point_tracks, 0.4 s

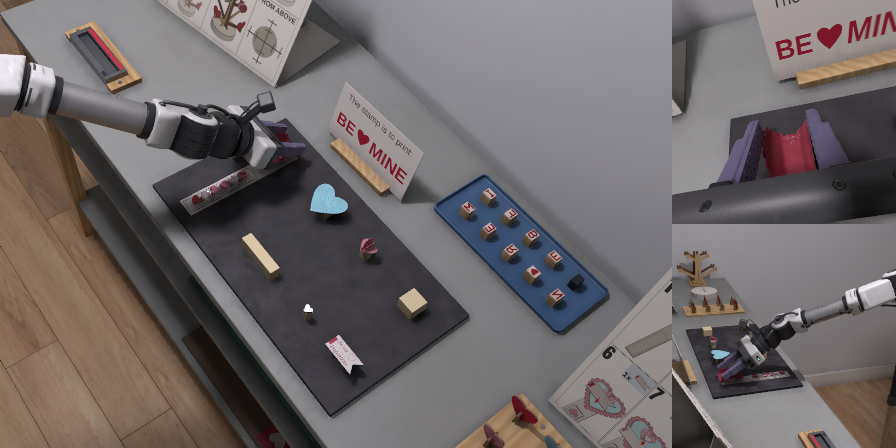R -82 -147 1299, 59 -5 80, 62 67 -41, 44. Base. Camera 1040, 9 -56 -82
0: (239.7, 135.4, 1.203)
1: (277.1, 127.2, 1.313)
2: (298.7, 150.0, 1.286)
base: (0.000, 0.000, 0.000)

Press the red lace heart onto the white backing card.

0: (240.2, 137.6, 1.209)
1: (274.7, 126.4, 1.322)
2: (301.6, 154.8, 1.289)
